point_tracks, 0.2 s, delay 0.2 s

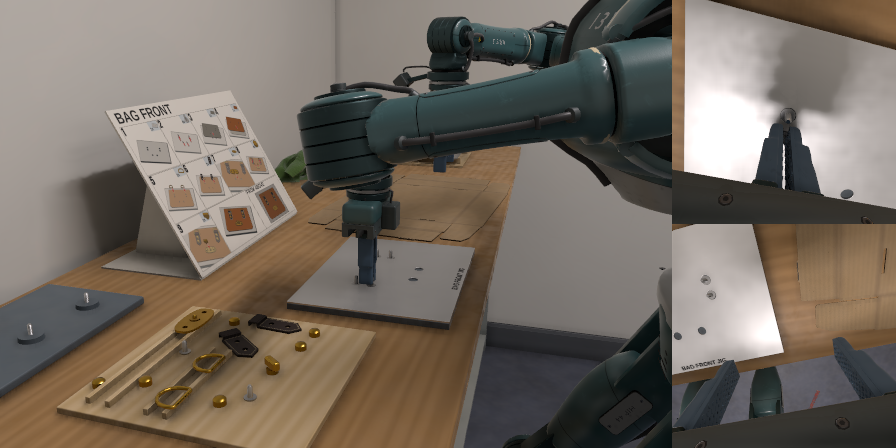R 190 -113 1107, 0 96 28, 30 -27 92, 92. L 47 76 949, 0 96 28, 31 -26 91, 5. Base. Camera 371, -1 -96 -28
0: (446.4, 89.3, 1.074)
1: (438.4, 164.7, 1.056)
2: (447.4, 153.6, 1.159)
10: (367.1, 195.9, 0.916)
11: (368.5, 270.7, 0.960)
12: (364.2, 276.2, 0.937)
base: (0.000, 0.000, 0.000)

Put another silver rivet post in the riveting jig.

0: (446.5, 89.4, 1.074)
1: (438.6, 164.8, 1.056)
2: (447.5, 153.7, 1.159)
10: (367.0, 196.9, 0.916)
11: (369.6, 270.0, 0.967)
12: (362.7, 279.0, 0.931)
